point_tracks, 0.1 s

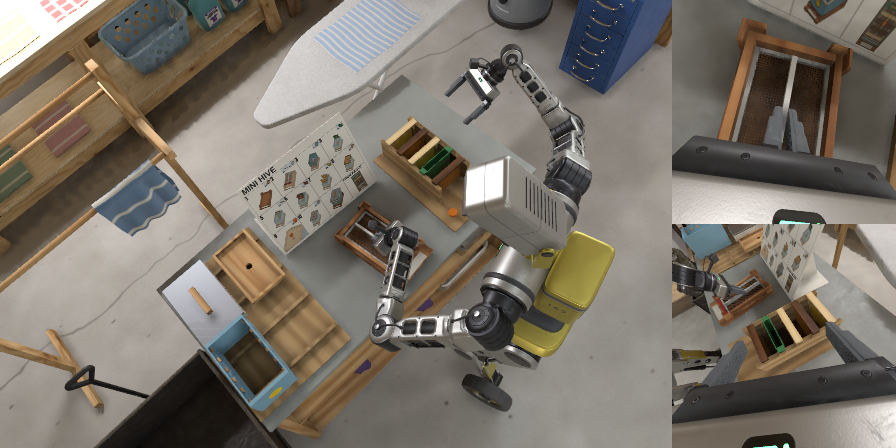R 378 -363 1680, -62 58 53, -37 -81 45, 110. L 135 45 1793, -33 1 94, 64 -74 23, 7. Base. Camera 2486, -16 -42 -89
0: (487.0, 77.7, 1.616)
1: (467.3, 120.9, 1.651)
2: (447.5, 90.8, 1.710)
10: (391.6, 237.2, 1.680)
11: (378.4, 233.7, 1.796)
12: (373.4, 239.8, 1.790)
base: (0.000, 0.000, 0.000)

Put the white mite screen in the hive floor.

0: (487.0, 77.7, 1.616)
1: (467.4, 120.9, 1.651)
2: (447.5, 90.8, 1.709)
10: (391.7, 237.4, 1.681)
11: (377.9, 234.6, 1.797)
12: (374.1, 239.1, 1.792)
